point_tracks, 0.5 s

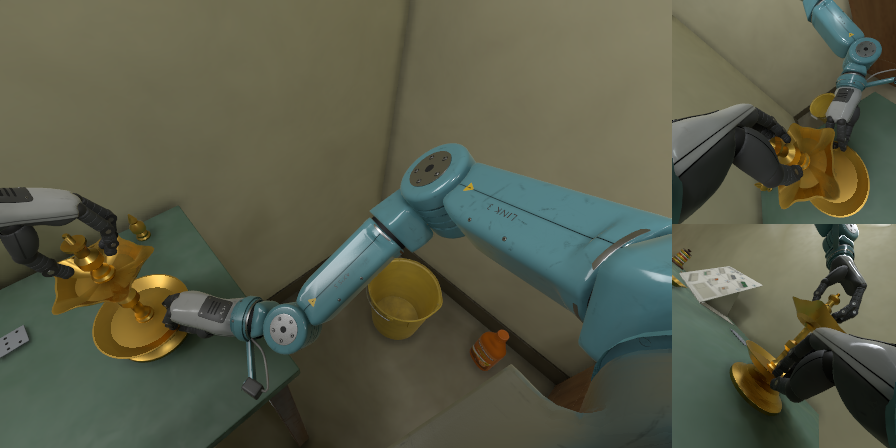R -266 166 536, -65 36 67, -72 -58 -38, 0, tips 16 37 123, 21 50 124, 3 51 125. L -335 45 428, 0 66 75, -65 57 -50, 38, tips 15 -20 124, 22 -73 125, 4 -73 125. Base. Head -28 49. Camera 574, 0 -66 -75
0: (204.0, 309.0, 0.456)
1: (182.3, 324.8, 0.539)
2: (171.5, 319.3, 0.532)
3: (0.016, 0.037, 0.123)
4: (0.021, 0.050, 0.124)
5: (0.003, 0.051, 0.125)
10: (19.3, 190.1, 0.338)
11: (62.0, 270.1, 0.413)
12: (107.0, 243.5, 0.442)
13: (0.015, -0.020, 0.124)
14: (0.022, -0.073, 0.125)
15: (0.004, -0.073, 0.125)
base: (0.000, 0.000, 0.000)
head: (-0.483, 0.851)

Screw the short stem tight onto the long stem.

0: (204.1, 308.6, 0.456)
1: (182.7, 324.6, 0.540)
2: (171.9, 319.1, 0.533)
3: (0.020, 0.062, 0.112)
4: (0.019, 0.035, 0.117)
5: (0.005, 0.042, 0.120)
10: (20.2, 190.1, 0.338)
11: (70.3, 273.6, 0.410)
12: (102.0, 239.4, 0.447)
14: (0.022, -0.072, 0.125)
